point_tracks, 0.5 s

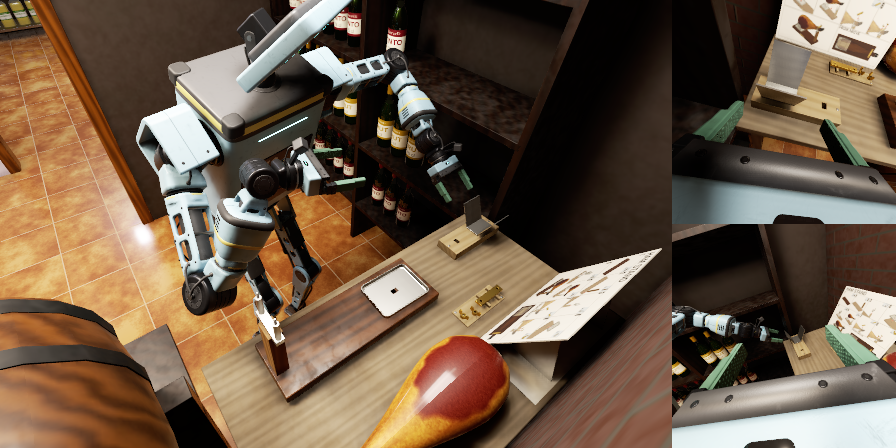R 27 -131 847, 89 -18 41, 42 66 -62, 110. L 428 -111 1286, 50 87 -6, -78 42 -46, 107. Base. Camera 942, 1 -71 -70
0: (297.9, 172.3, 0.798)
1: (334.9, 150.8, 0.888)
2: (359.7, 182.8, 0.807)
10: (439.9, 161.7, 1.293)
11: (445.9, 198.2, 1.257)
12: (468.8, 184.3, 1.316)
base: (0.000, 0.000, 0.000)

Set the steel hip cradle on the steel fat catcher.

0: (297.9, 172.4, 0.798)
1: (334.9, 150.9, 0.888)
2: (359.7, 182.8, 0.807)
10: (440.6, 161.1, 1.296)
11: (446.8, 197.5, 1.259)
12: (469.5, 183.6, 1.318)
